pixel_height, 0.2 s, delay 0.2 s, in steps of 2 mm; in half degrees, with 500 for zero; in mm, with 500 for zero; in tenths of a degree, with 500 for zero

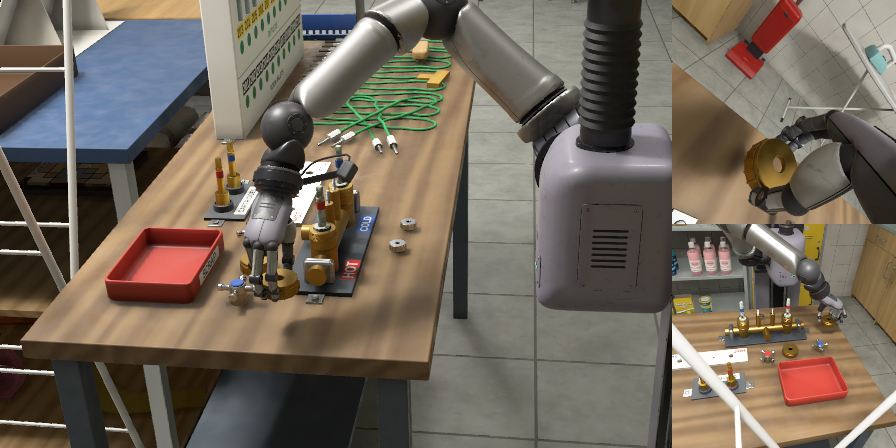R -112 629 1112, 1 100 1, -36 1 -93, 47, tips 12 9 104, 20 69 105, 5 69 105, -8 36 47. Base. Camera 1495, -3 44 90, 100 6 0

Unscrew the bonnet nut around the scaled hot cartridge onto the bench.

R279315408499509501485t502518497i498490499m501492499r500500500 B500500500
